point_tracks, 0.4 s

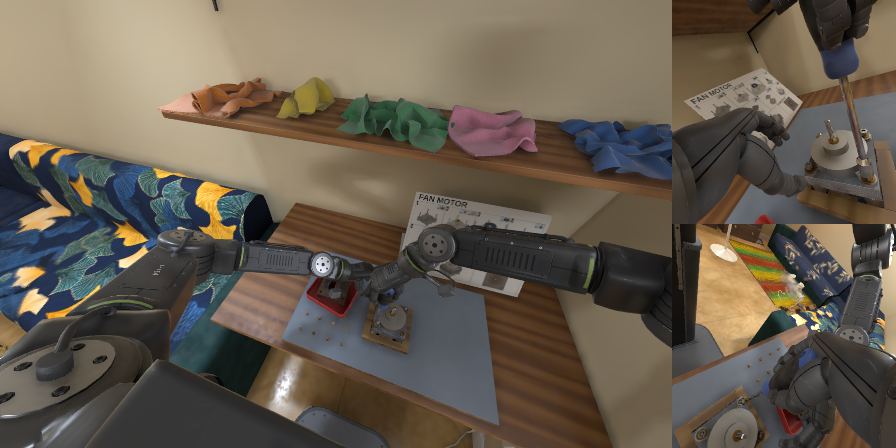R 114 183 537, 6 74 66, -100 9 -1, 19, tips 12 21 104, 20 52 105, 4 55 105, -9 36 47, -18 35 43. L 113 196 669, 42 76 50, -87 49 -1, 49, tips 13 -8 104, 20 -70 106, 5 -70 105, -8 -34 55, -18 -33 50. Base. Camera 753, 0 -70 -71
0: (387.5, 268.8, 0.457)
1: (390.8, 298.6, 0.537)
2: (374.5, 300.1, 0.536)
3: (0.012, 0.021, 0.104)
4: (0.020, 0.052, 0.105)
5: (0.004, 0.055, 0.105)
6: (-0.009, 0.036, 0.047)
7: (-0.018, 0.035, 0.043)
10: (358.1, 261.7, 0.609)
11: (362.9, 294.4, 0.668)
12: (382.9, 282.9, 0.669)
13: (0.013, -0.008, 0.104)
14: (0.020, -0.070, 0.106)
15: (0.005, -0.070, 0.105)
16: (-0.008, -0.034, 0.055)
17: (-0.018, -0.033, 0.050)
base: (0.000, 0.000, 0.000)

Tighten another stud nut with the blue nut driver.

0: (388.1, 268.3, 0.461)
1: (387.3, 301.0, 0.536)
2: (377.1, 298.2, 0.543)
3: (0.014, 0.043, 0.097)
4: (0.018, 0.042, 0.102)
5: (0.004, 0.044, 0.100)
6: (-0.008, 0.036, 0.047)
10: (358.1, 261.7, 0.609)
11: (362.7, 294.4, 0.669)
12: (383.0, 282.9, 0.669)
13: (0.013, -0.009, 0.105)
